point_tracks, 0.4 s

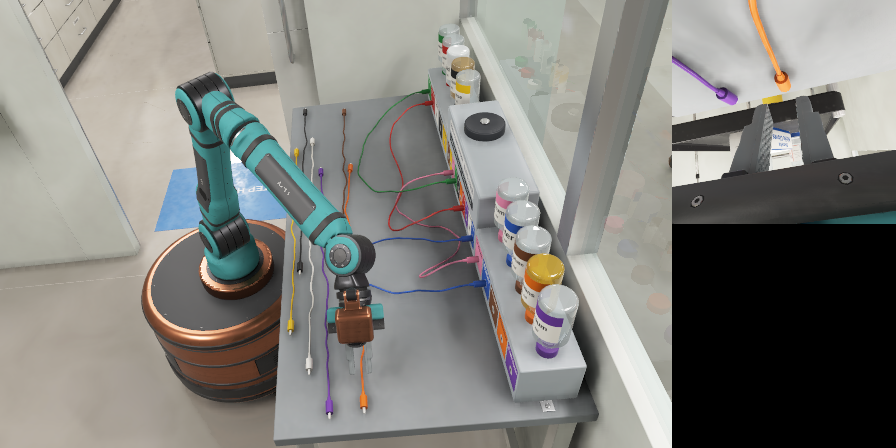R 49 285 1126, 9 99 -8, 99 -10 -7, 22. Camera 1031, -11 -73 -68
0: (353.9, 305.6, 1.135)
1: (348.9, 367.0, 1.127)
2: (370.0, 365.3, 1.125)

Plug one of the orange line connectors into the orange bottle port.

0: (355.8, 325.2, 1.128)
1: (350.8, 387.1, 1.121)
2: (372.1, 385.5, 1.118)
